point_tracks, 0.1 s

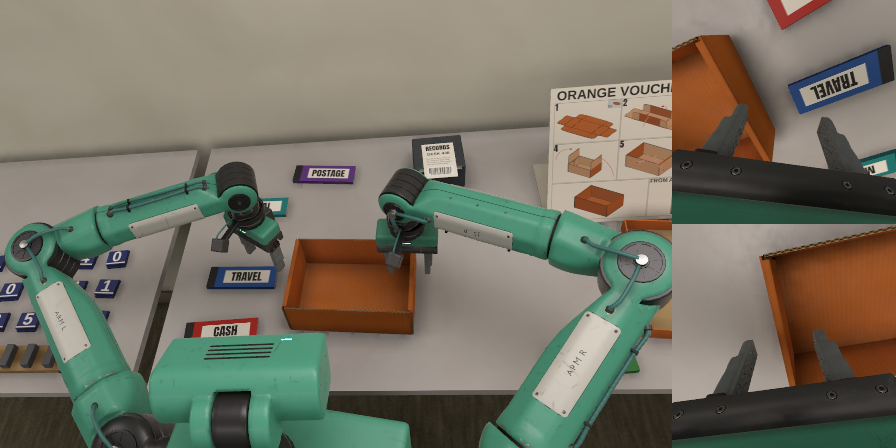R 144 83 1148, 13 63 76, -98 -2 18, 60. L -148 66 1213, 15 64 75, -78 -40 49, 74. Base. Camera 1070, -14 -63 -76
0: (405.8, 226.9, 1.057)
1: (428.9, 265.8, 1.141)
2: (387.9, 264.7, 1.156)
10: (248.8, 217.5, 1.123)
11: (247.7, 245.5, 1.236)
12: (280.1, 264.8, 1.190)
base: (0.000, 0.000, 0.000)

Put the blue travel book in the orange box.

0: (405.7, 227.2, 1.057)
1: (428.8, 266.0, 1.141)
2: (387.9, 264.9, 1.156)
10: (234.6, 215.0, 1.136)
11: (240.2, 237.4, 1.257)
12: (259.9, 267.7, 1.196)
